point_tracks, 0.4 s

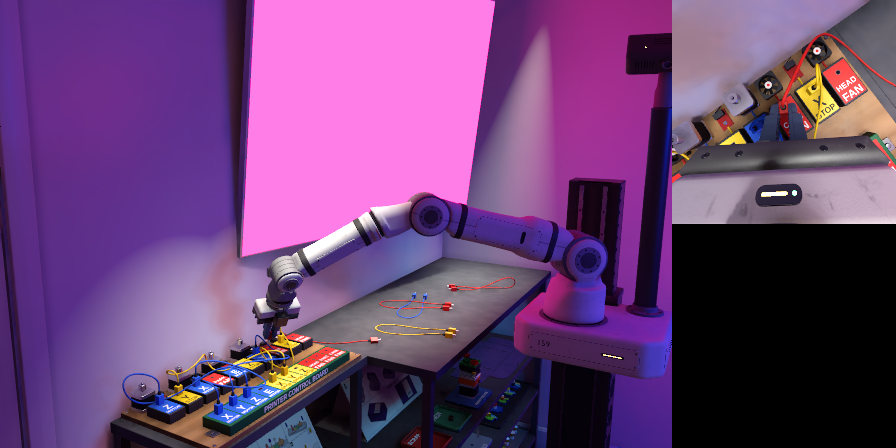R -176 290 1627, -24 76 61, 89 -8 45, 11. Base. Camera 654, 0 -98 -18
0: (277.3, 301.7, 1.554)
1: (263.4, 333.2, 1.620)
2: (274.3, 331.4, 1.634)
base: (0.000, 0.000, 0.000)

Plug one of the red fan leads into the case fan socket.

0: (277.7, 307.8, 1.558)
1: (265.7, 338.7, 1.626)
2: (272.7, 337.4, 1.635)
